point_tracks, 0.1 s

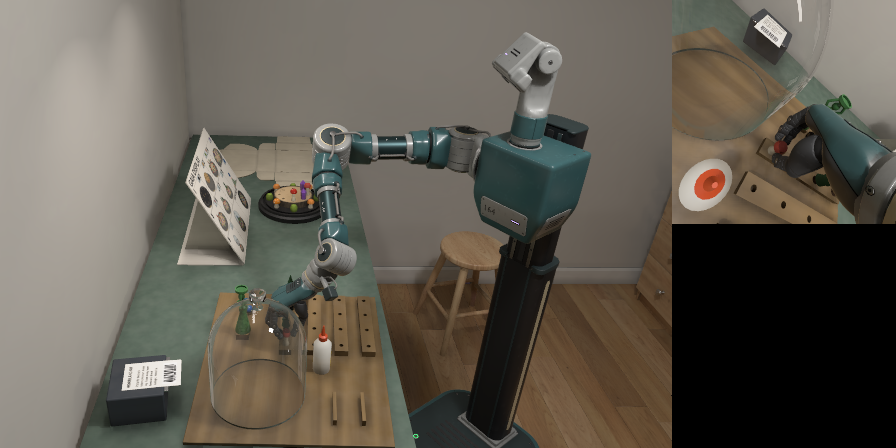R -114 250 1390, -6 87 49, -99 -1 -10, 19, tips 15 28 124, 24 61 126, 6 62 125, -10 40 66, -21 39 60. Base. Camera 965, 6 -87 -49
0: (287.1, 288.0, 1.332)
1: (294.5, 329.9, 1.392)
2: (277.9, 330.1, 1.388)
3: (0.015, 0.028, 0.124)
4: (0.024, 0.061, 0.126)
5: (0.006, 0.062, 0.125)
6: (-0.010, 0.040, 0.066)
7: (-0.021, 0.039, 0.060)
base: (0.000, 0.000, 0.000)

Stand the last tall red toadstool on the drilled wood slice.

0: (287.0, 287.6, 1.331)
1: (291.1, 329.6, 1.391)
2: (281.3, 329.7, 1.389)
3: (0.016, 0.034, 0.123)
4: (0.024, 0.061, 0.125)
5: (0.006, 0.059, 0.124)
6: (-0.010, 0.040, 0.063)
7: (-0.021, 0.039, 0.057)
